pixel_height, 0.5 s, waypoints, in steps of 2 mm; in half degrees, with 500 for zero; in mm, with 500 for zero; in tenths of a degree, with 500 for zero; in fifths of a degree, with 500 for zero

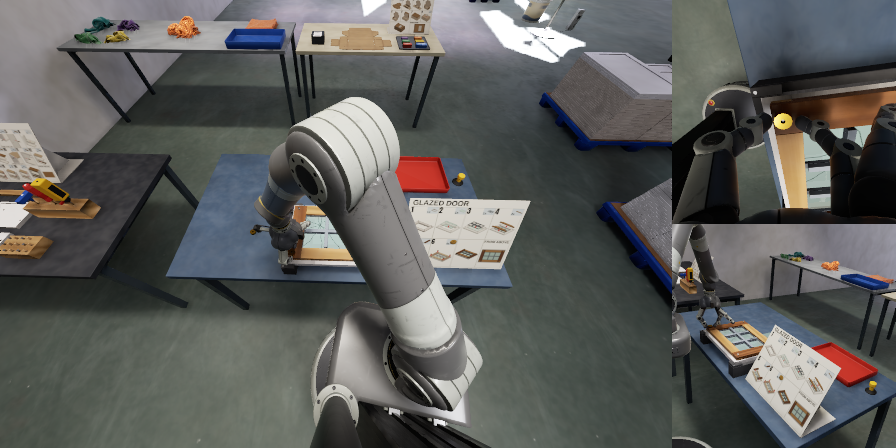R -166 760 373, 0 100 0, 21 0 98, 30, tips 0 -28 176, 30 122 159, 0 26 178, -30 125 157. Base. Head 11 57. Camera 1681, 0 84 54, 100 0 0

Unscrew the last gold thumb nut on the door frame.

R290250461500595501490t500502500i500503497m500492500r500500500 B500500500 E500500
